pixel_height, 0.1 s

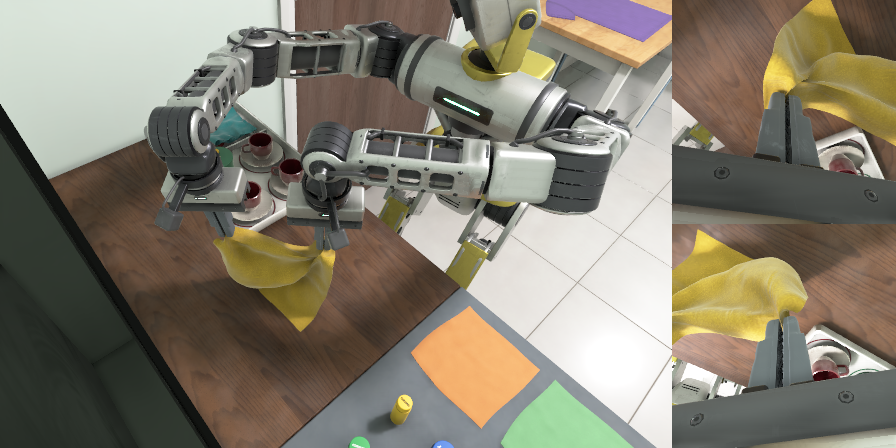R -152 565 463, 13 99 7, -99 12 8, 2. L 10 580 453, 0 100 9, -100 0 4, 2. Base. Camera 750, 4 76 65, 100 -5 0

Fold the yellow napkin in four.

R232216202504511503502 L330232198503512499502 B500500500
